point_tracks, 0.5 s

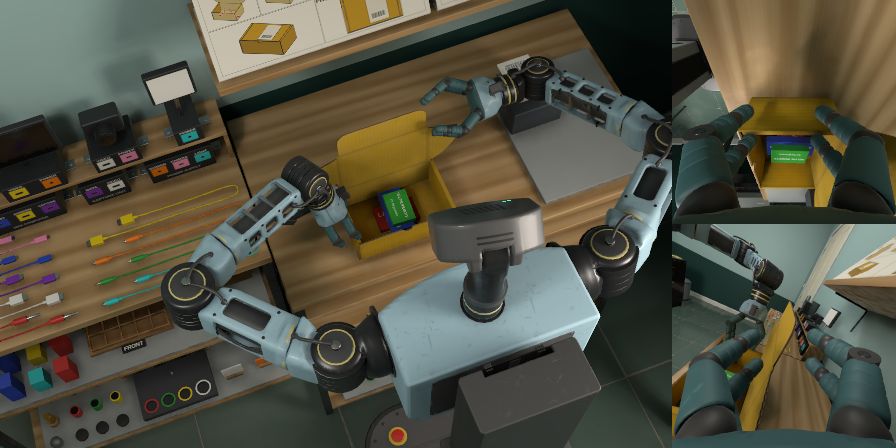R 193 -216 1735, -94 33 -9, -33 -94 2, 48, tips 18 -32 131, 19 32 131, -19 33 131, -19 -32 131. L 13 -3 1813, 31 36 88, -33 -82 46, 63, tips 19 40 131, 19 -39 131, -19 -40 131, -19 40 131. Base. Camera 2504, -8 -47 -88
0: (489.6, 93.9, 1.746)
1: (439.0, 129.6, 1.734)
2: (427.4, 97.1, 1.736)
3: (0.018, -0.032, 0.131)
4: (0.019, 0.032, 0.131)
5: (-0.019, 0.033, 0.131)
6: (-0.019, -0.032, 0.131)
10: (322.0, 199.0, 1.708)
11: (334.4, 205.2, 1.832)
12: (348.0, 238.4, 1.794)
13: (0.019, 0.040, 0.131)
14: (0.019, -0.039, 0.131)
15: (-0.019, -0.040, 0.131)
16: (-0.019, 0.040, 0.131)
base: (0.000, 0.000, 0.000)

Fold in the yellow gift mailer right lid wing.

0: (474.7, 98.7, 1.744)
1: (421.6, 127.8, 1.733)
2: (414.7, 108.5, 1.734)
3: (0.018, -0.017, 0.131)
4: (0.019, 0.017, 0.131)
5: (-0.019, 0.017, 0.131)
6: (-0.019, -0.017, 0.131)
10: (322.7, 200.7, 1.715)
11: (334.3, 207.1, 1.839)
12: (347.9, 240.4, 1.801)
14: (0.019, -0.040, 0.131)
15: (-0.019, -0.039, 0.133)
16: (-0.019, 0.043, 0.132)
